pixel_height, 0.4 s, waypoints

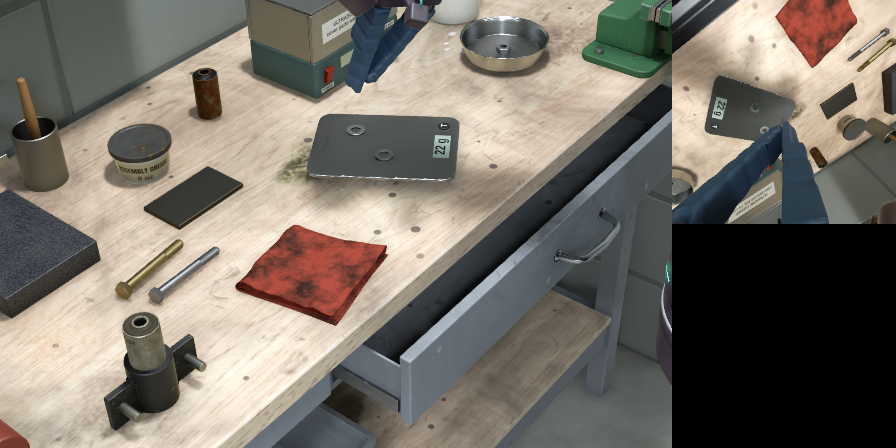R -7 770 1325, -30 94 13, -87 -22 -44, 0. Camera 940, -3 61 79, 100 5 0

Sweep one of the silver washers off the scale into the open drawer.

R369092112490543527501
